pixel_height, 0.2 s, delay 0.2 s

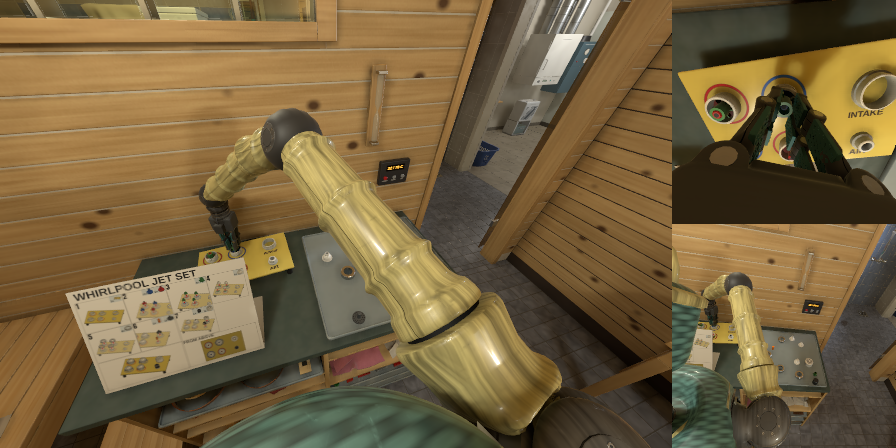R -419 646 650, 0 100 0, 100 0 -6, 17. Base. Head -22 40. Camera 753, 0 64 77, 100 0 0

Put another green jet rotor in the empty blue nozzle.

R233245093500500500484 E501500
